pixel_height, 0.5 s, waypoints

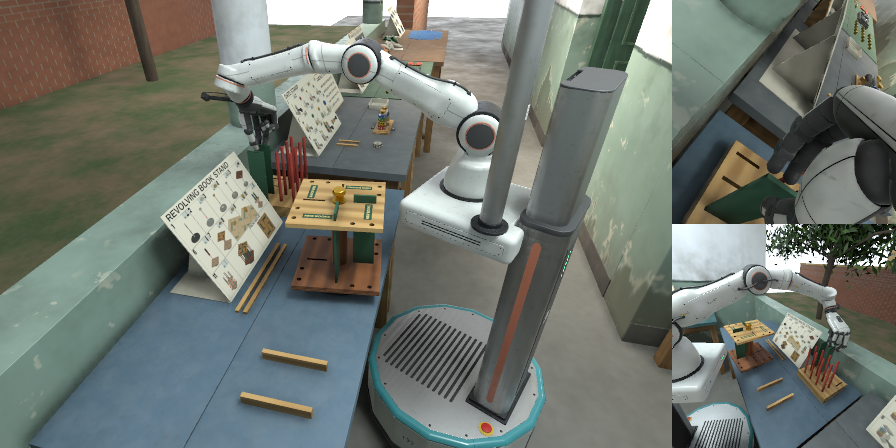R -286 573 1398, 7 100 -3, 25 1 97, 24, tips 21 44 177, 33 89 178, 9 89 178, -14 57 94, -30 55 85. Base. Camera 816, -1 55 84, 100 1 0

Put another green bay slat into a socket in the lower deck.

R258143242501500500500t501501500r500500500l501500499 B500500500
